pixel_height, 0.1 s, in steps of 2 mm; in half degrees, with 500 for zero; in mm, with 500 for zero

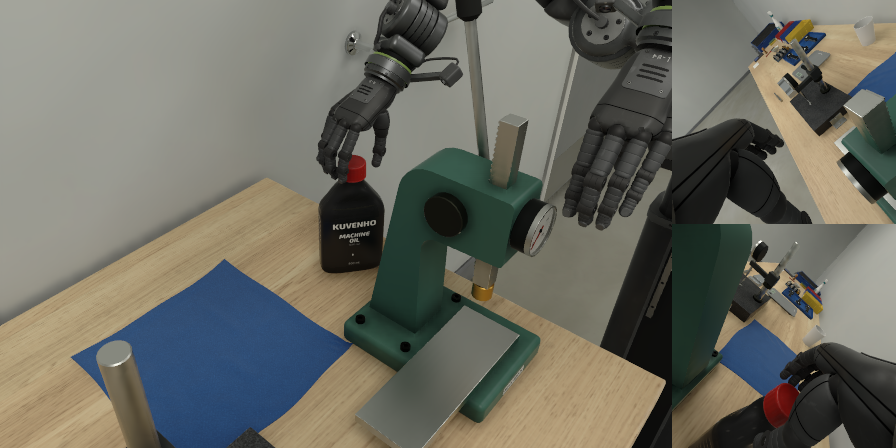R 30 439 720, -8 99 -11, -70 -13 -70, 60, tips 13 3 104, 18 76 106, 3 75 105, -10 76 102, -24 78 91. L 231 296 455, 0 100 0, 66 0 75, 81, tips 13 10 103, 18 -89 104, 3 -90 105, -11 -90 102, -24 -88 86. Camera 1513, 0 60 80, 100 0 0

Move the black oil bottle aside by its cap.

R358165537500500500490t500506500i500496500m500495500r500495500l500495501 L599183609
